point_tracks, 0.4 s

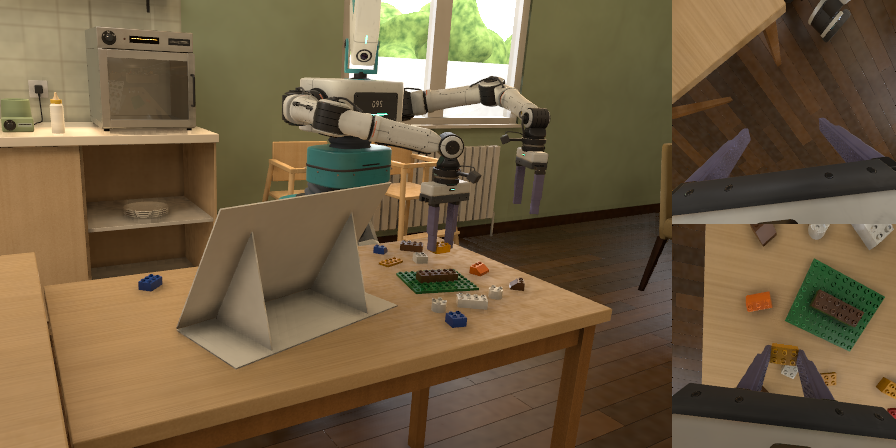R 272 54 1498, -4 96 26, -85 10 -51, 46. L 574 -58 1742, -4 97 25, -5 -25 97, 128. Base. Camera 482, 4 -97 -26
0: (443.4, 198.9, 1.466)
1: (448.7, 242.2, 1.515)
2: (429.4, 245.3, 1.481)
10: (529.5, 164.6, 1.712)
11: (515.8, 198.7, 1.814)
12: (533.9, 209.6, 1.671)
base: (0.000, 0.000, 0.000)

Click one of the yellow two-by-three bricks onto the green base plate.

0: (439.7, 205.9, 1.386)
1: (445.8, 252.7, 1.425)
2: (425.0, 253.8, 1.409)
